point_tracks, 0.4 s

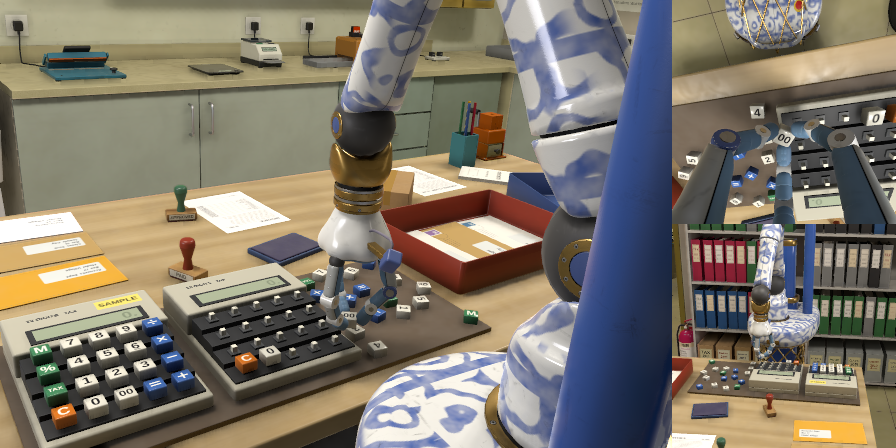R 18 117 858, -6 93 36, -99 -8 6, 19, tips 0 -15 146, 16 9 146, -16 9 145. Base. Camera 487, 6 -93 -36
0: (355.0, 227.5, 0.814)
1: (363.6, 314.5, 0.857)
2: (334.0, 311.8, 0.859)
3: (0.000, -0.015, 0.146)
4: (0.016, 0.009, 0.146)
5: (-0.016, 0.009, 0.145)
base: (0.000, 0.000, 0.000)

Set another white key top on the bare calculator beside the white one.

0: (301.4, 235.0, 0.775)
1: (306.0, 323.1, 0.823)
2: (288.0, 326.5, 0.812)
3: (0.000, -0.009, 0.143)
4: (0.006, 0.004, 0.141)
5: (-0.007, 0.005, 0.141)
